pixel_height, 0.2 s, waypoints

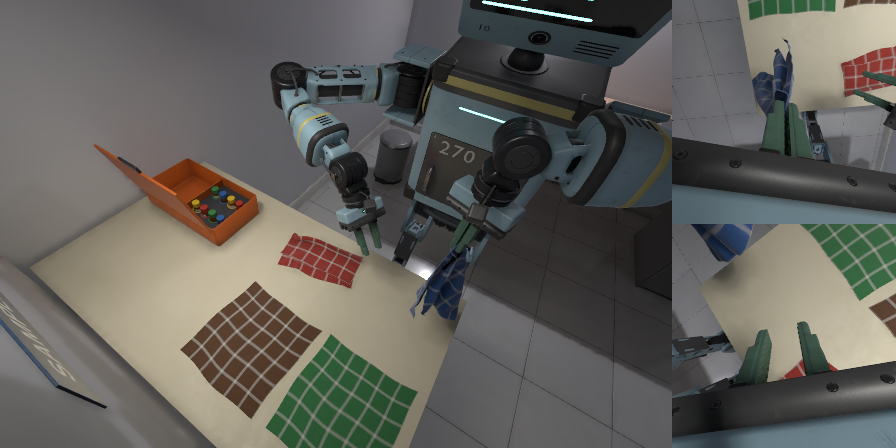R 126 620 483, 34 82 -45, -83 4 -56, 30. L 261 447 363, -8 99 -6, -63 0 78, 3. Base. Camera 831, 4 74 67, 100 -6 0

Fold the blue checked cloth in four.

R367245209492487497500 L461237397498506503498
